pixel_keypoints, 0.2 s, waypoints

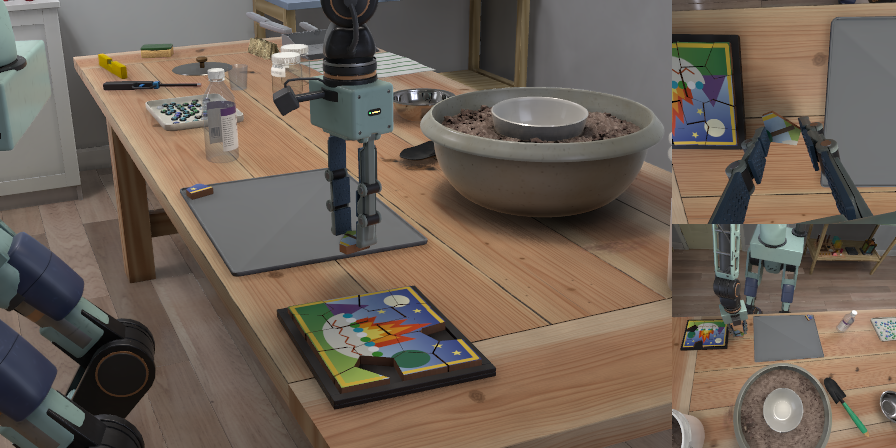R 22 -1 1185, 3 93 36, -56 -28 78, 41. Base. Camera 510, -3 -93 -37

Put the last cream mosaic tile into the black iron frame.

R518383450539535458504520446
